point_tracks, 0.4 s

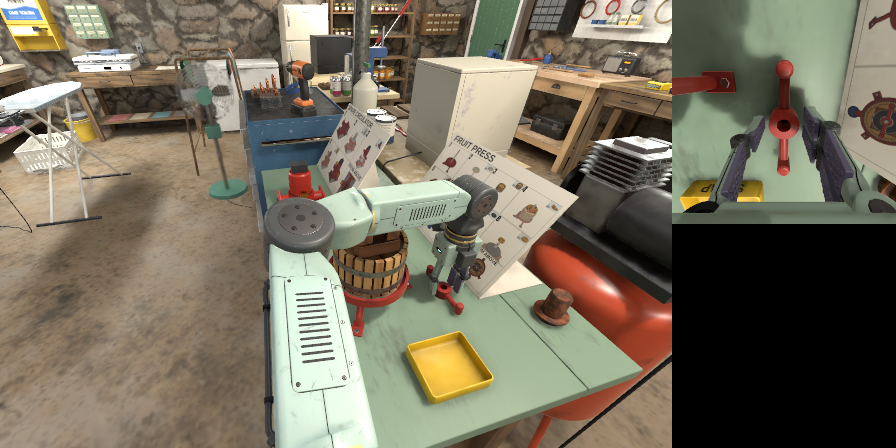R 262 147 713, 0 81 58, 96 -16 22, 48. Base. Camera 564, 0 -82 -58
0: (455.0, 245.6, 0.644)
1: (430.7, 286.6, 0.706)
2: (455.6, 280.9, 0.721)
base: (0.000, 0.000, 0.000)

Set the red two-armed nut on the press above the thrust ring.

0: (454.4, 247.5, 0.647)
1: (439.2, 286.1, 0.714)
2: (446.4, 284.4, 0.719)
